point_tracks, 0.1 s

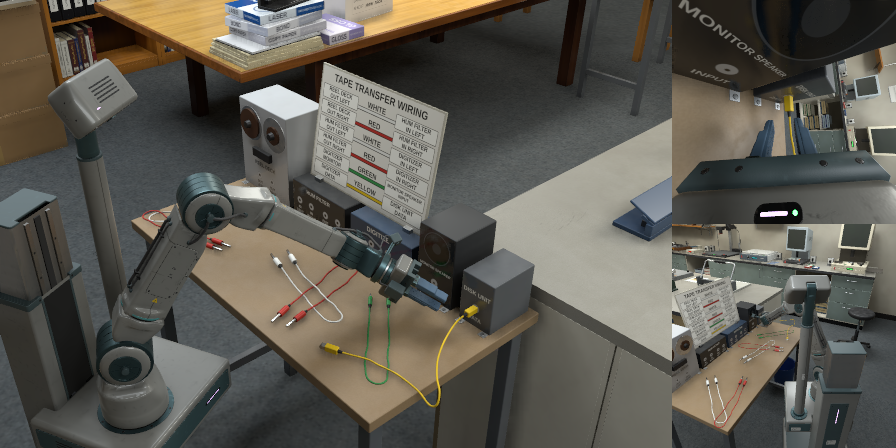R 222 167 1656, 87 50 0, 32 -56 -77, 28. Base. Camera 1086, -1 -85 -53
0: (389.1, 272.6, 1.657)
1: (432.3, 305.1, 1.675)
2: (441.6, 294.5, 1.638)
base: (0.000, 0.000, 0.000)

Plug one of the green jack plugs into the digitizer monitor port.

0: (380.0, 260.6, 1.655)
1: (417.0, 298.1, 1.684)
2: (428.5, 289.8, 1.647)
